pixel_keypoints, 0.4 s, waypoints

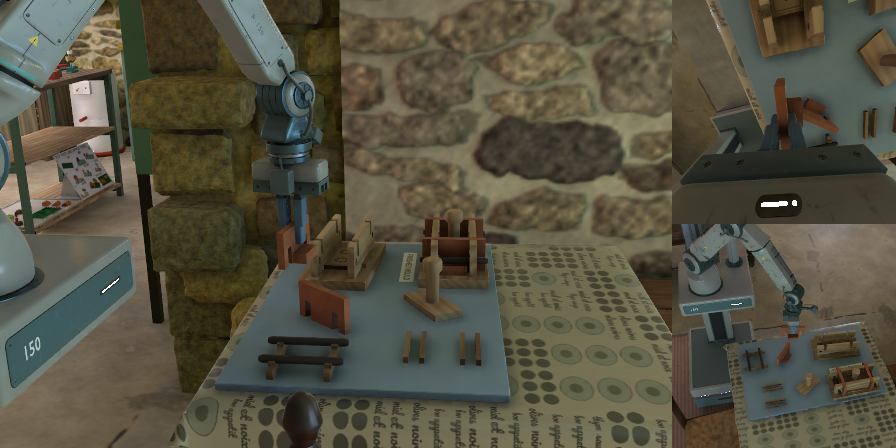R -67 17 1250, 4 96 29, 94 6 -32, 11. Camera 1249, -3 -96 -29

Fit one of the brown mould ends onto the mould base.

R468393529467498530475501527
